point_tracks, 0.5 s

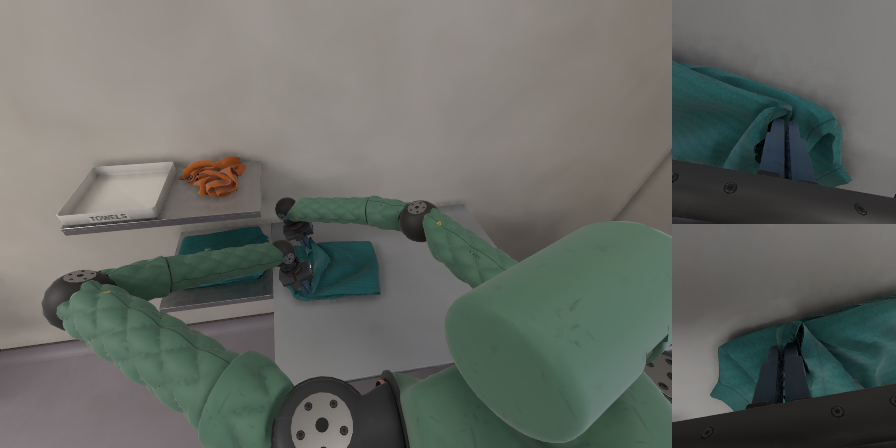R -121 88 1283, 28 68 67, 95 -28 -12, 4. L -105 235 1123, 32 67 66, -94 31 14, 2. Base. Camera 966, 2 -74 -67
0: (295.1, 224.5, 1.202)
1: (303.1, 244.9, 1.284)
2: (308.6, 243.4, 1.281)
10: (292.4, 268.5, 1.043)
11: (303.2, 288.4, 1.124)
12: (309.0, 286.7, 1.121)
base: (0.000, 0.000, 0.000)

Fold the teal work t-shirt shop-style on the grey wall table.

0: (292.8, 224.6, 1.201)
1: (299.2, 245.6, 1.284)
2: (308.3, 242.9, 1.279)
10: (289.7, 268.7, 1.042)
11: (298.4, 289.3, 1.125)
12: (308.8, 286.1, 1.119)
